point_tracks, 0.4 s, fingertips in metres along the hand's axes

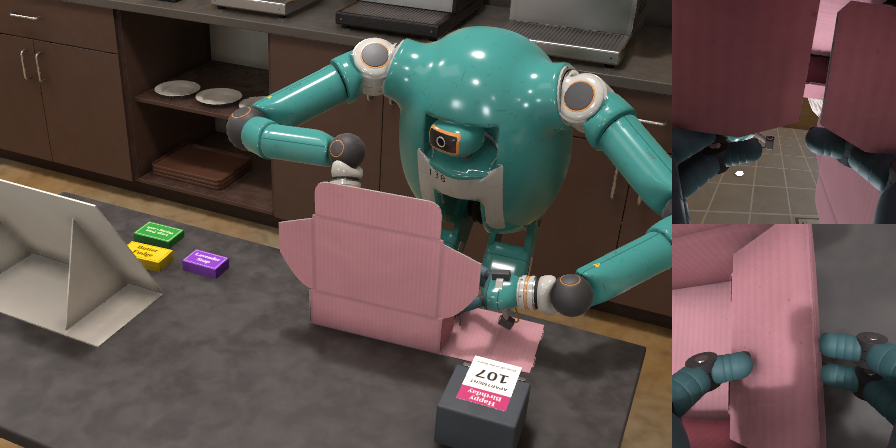R 10 92 1601, -5 99 -11, -92 0 39, 43, tips 0 -29 129, 12 30 130, -12 32 130. L 188 115 1525, -91 -3 41, -36 52 -77, 28, tips 0 23 130, 12 -21 130, -12 -22 131. Base. Camera 910, 1 -88 -48
0: (343.2, 208.9, 1.614)
1: (355.4, 271.5, 1.589)
2: (325.1, 270.7, 1.614)
3 thumb: (0.000, -0.029, 0.129)
4 index: (0.012, 0.030, 0.130)
5 middle: (-0.012, 0.032, 0.130)
10: (503.9, 290.3, 1.475)
11: (434.8, 293.8, 1.506)
12: (441.9, 278.6, 1.543)
13 thumb: (0.000, 0.023, 0.130)
14 index: (0.012, -0.021, 0.130)
15 middle: (-0.012, -0.022, 0.131)
base: (0.000, 0.000, 0.000)

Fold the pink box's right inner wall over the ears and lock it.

0: (354.6, 218.2, 1.619)
1: (351.5, 281.7, 1.602)
2: (324.8, 274.4, 1.617)
3 thumb: (0.000, -0.026, 0.128)
4 index: (0.012, 0.026, 0.129)
5 middle: (-0.012, 0.027, 0.129)
10: (503.9, 293.5, 1.479)
11: (434.9, 296.5, 1.509)
12: (442.0, 281.1, 1.546)
13 thumb: (0.000, 0.024, 0.130)
